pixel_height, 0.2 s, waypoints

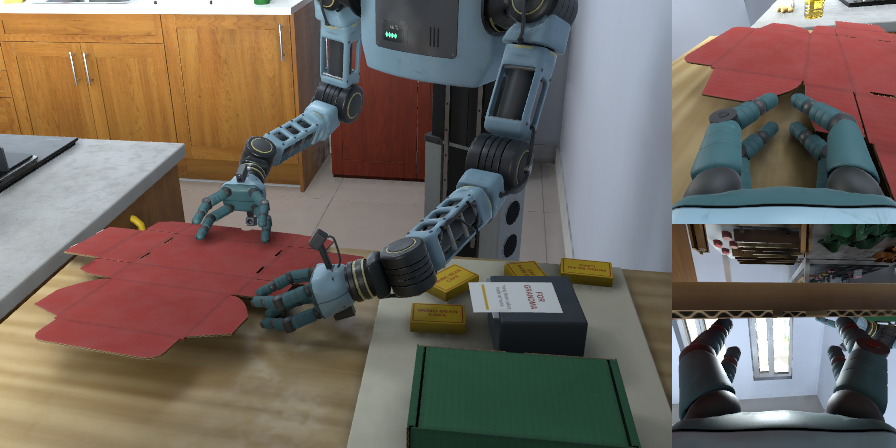R -210 584 1193, -14 24 -96, 99 1 -15, 106, tips 19 -61 131, 19 62 131, -19 60 131, -19 -60 131. L -122 585 924, -94 33 9, 12 9 99, 12, tips 19 14 131, 19 -14 131, -19 -14 131, -19 15 131. Base. Camera 616, -2 44 90, 100 3 0

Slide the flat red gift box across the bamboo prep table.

R231232022500500500499t500500500i500499500m500500500r500500500 L267306031500500500501t500500499i500500500m500500500r500500500 B500500500
